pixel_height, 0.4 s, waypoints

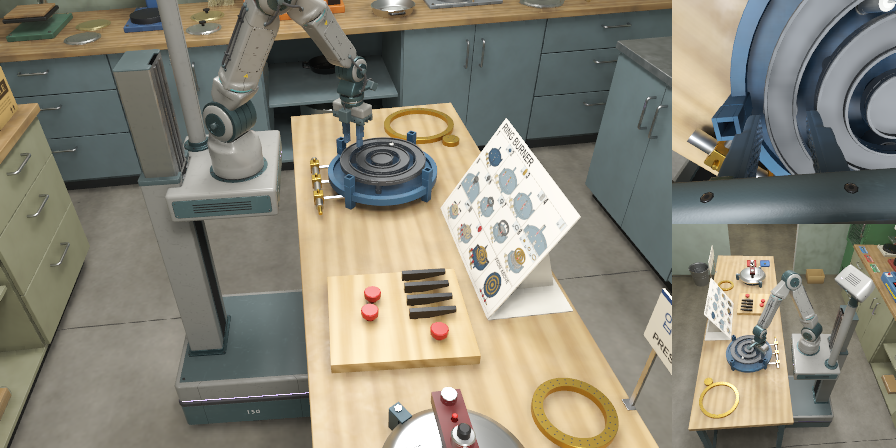R 12 810 1477, 0 100 0, 77 0 -64, 36. Base. Camera 922, -3 60 80, 100 5 0

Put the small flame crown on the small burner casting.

R366121158500523500532 B500500500
